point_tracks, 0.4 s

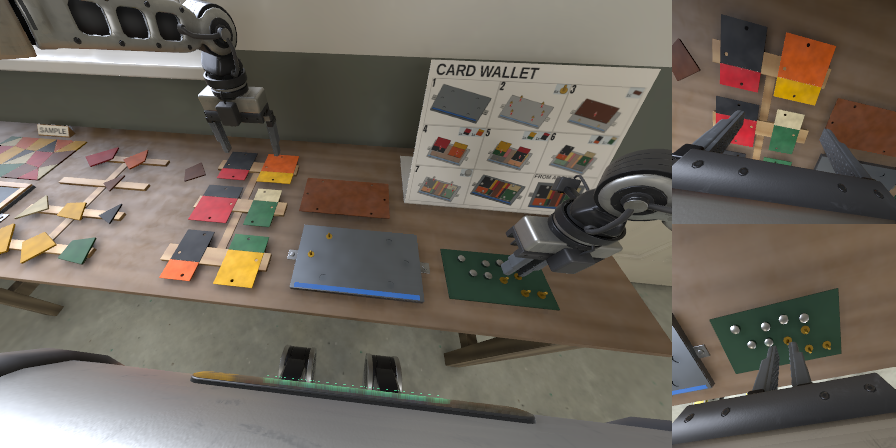R 330 81 410, 0 59 81, 99 9 -6, 15. L -193 -173 509, 0 59 81, 99 9 -7, 106. Base. Head 5 54. Camera 434, 0 -59 -81
0: (571.2, 230.3, 0.313)
1: (505.2, 266.1, 0.412)
2: (525.3, 268.2, 0.409)
10: (230.3, 90.3, 0.412)
11: (277.4, 148.6, 0.505)
12: (223.6, 144.9, 0.513)
base: (0.000, 0.000, 0.000)
head: (0.095, 0.943)

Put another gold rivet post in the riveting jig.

0: (566.8, 235.8, 0.323)
1: (503.5, 269.5, 0.422)
2: (523.2, 271.5, 0.419)
10: (230.4, 90.3, 0.412)
11: (277.4, 148.6, 0.505)
12: (223.7, 144.9, 0.513)
head: (0.093, 0.942)
